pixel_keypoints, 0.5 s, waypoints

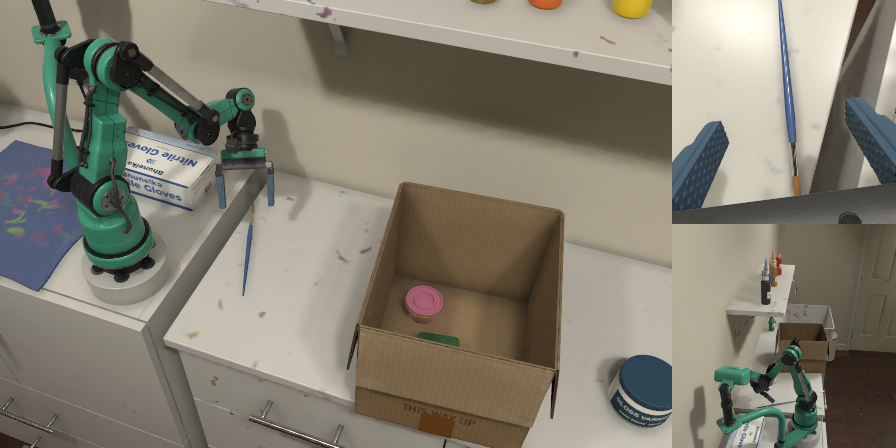R -162 -43 1151, 4 98 18, -100 5 -5, 76. Camera 867, 0 -70 -71

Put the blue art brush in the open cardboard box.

R409408531428502531399504533
